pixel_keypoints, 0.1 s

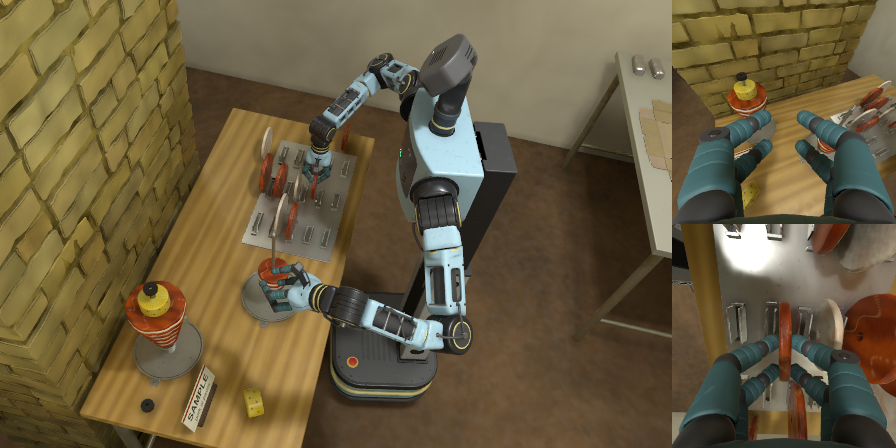R -70 -167 1924, -12 61 78, -99 -16 -3, 7, tips 19 -10 131, 19 13 131, -19 12 130, -19 -11 130. L -143 137 1265, -77 -14 62, 56 -62 56, 26, tips 19 21 131, 19 -21 131, -19 -21 131, -19 21 131. Base. Camera 1531, 10 -61 -78

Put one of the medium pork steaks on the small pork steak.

R483380485482417486477416486t500511495i500481491m500483492r500517492 L476605500442580498432597501t500500500i500500499m500500500r500500500 B500500500
